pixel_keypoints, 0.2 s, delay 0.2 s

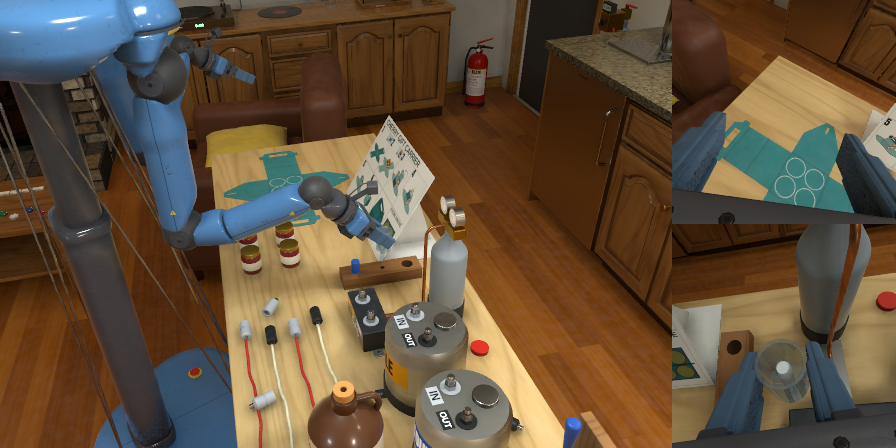R 116 30 1428, 72 44 54, 27 53 -80, 37. L -300 -478 1913, 68 17 71, 60 43 -67, 94. Base. Camera 1051, -5 -83 -56

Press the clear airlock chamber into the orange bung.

R509495439546528430549547431 L375256500 B500500500
